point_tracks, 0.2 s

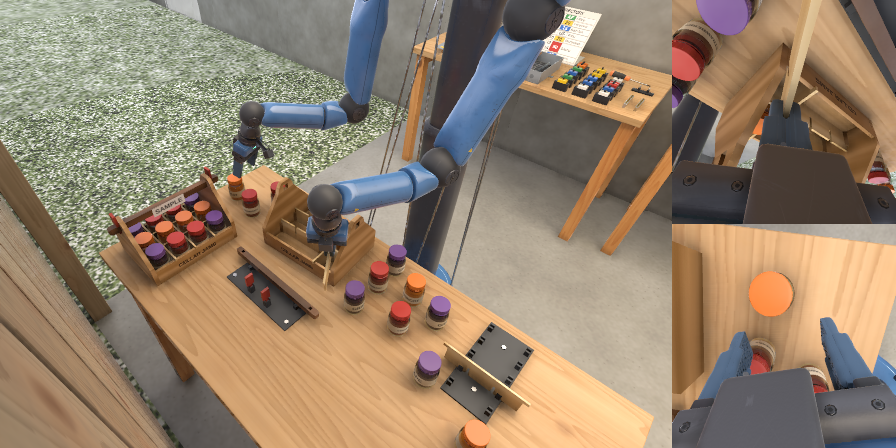R -308 -191 1353, -28 59 76, 45 -62 65, 68. L -17 67 1042, 3 51 86, -99 -8 8, 4. Base. Camera 1759, 1 -72 -69
0: (247.4, 139.6, 1.262)
1: (235.6, 173.3, 1.325)
2: (251.1, 159.5, 1.382)
10: (326.3, 225.4, 0.939)
11: (324.0, 248.3, 1.043)
12: (333.1, 249.1, 1.041)
base: (0.000, 0.000, 0.000)

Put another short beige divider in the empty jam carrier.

0: (238.9, 140.8, 1.272)
1: (226.3, 173.7, 1.334)
2: (241.8, 160.0, 1.392)
10: (319.4, 214.4, 0.983)
11: (320.2, 237.1, 1.088)
12: (327.3, 238.6, 1.084)
